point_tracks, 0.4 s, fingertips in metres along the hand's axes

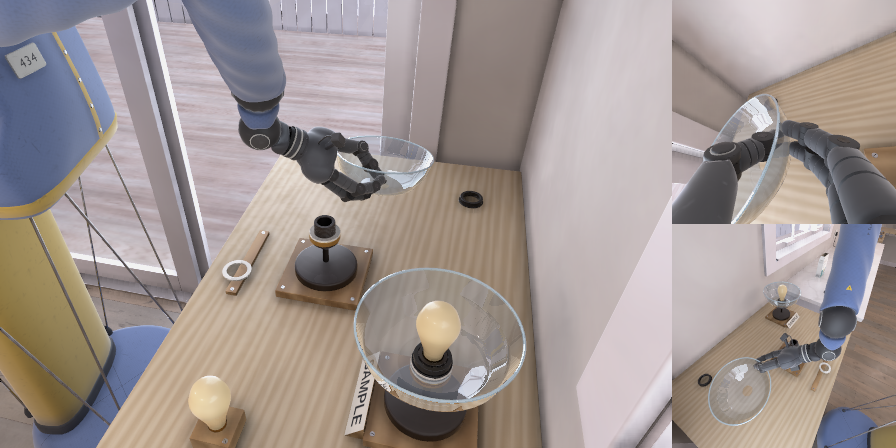R 78 -95 1039, 82 29 50, -16 94 -30, 0, tips 0 -11 177, 15 5 176, -15 16 178. Base. Camera 713, -1 -78 -63
0: (324.5, 156.2, 0.979)
1: (373.3, 172.7, 1.042)
2: (371.9, 181.6, 1.036)
3 thumb: (0.000, -0.011, 0.177)
4 index: (0.015, 0.005, 0.176)
5 middle: (-0.015, 0.016, 0.178)
base: (0.000, 0.000, 0.000)

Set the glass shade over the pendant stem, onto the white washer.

0: (321.2, 158.3, 0.890)
1: (368.5, 171.3, 0.970)
2: (368.3, 181.0, 0.965)
3 thumb: (0.000, 0.010, 0.166)
4 index: (0.015, -0.005, 0.170)
5 middle: (-0.015, -0.004, 0.170)
